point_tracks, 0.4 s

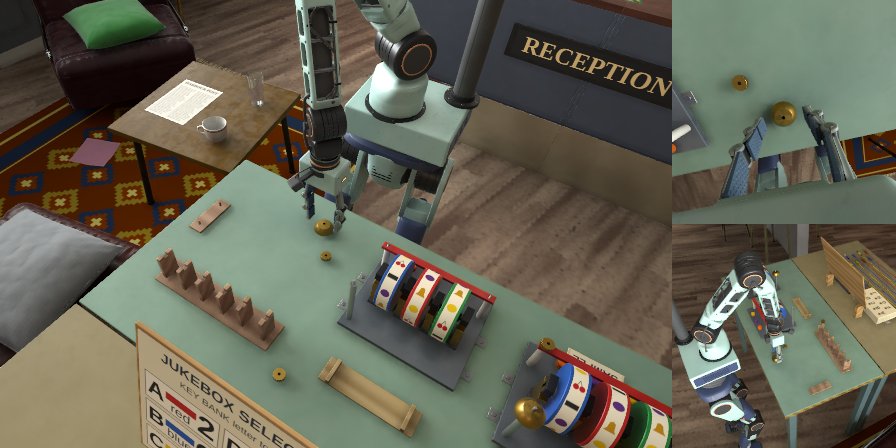R -29 -16 1079, -3 64 76, -85 -43 32, 66. Base. Camera 855, 5 -65 -76
0: (323.6, 180.5, 0.987)
1: (338.0, 223.9, 1.066)
2: (308.0, 208.8, 1.093)
base: (0.000, 0.000, 0.000)

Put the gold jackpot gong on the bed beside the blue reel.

0: (323.8, 187.3, 1.003)
1: (338.0, 229.7, 1.081)
2: (308.4, 214.6, 1.108)
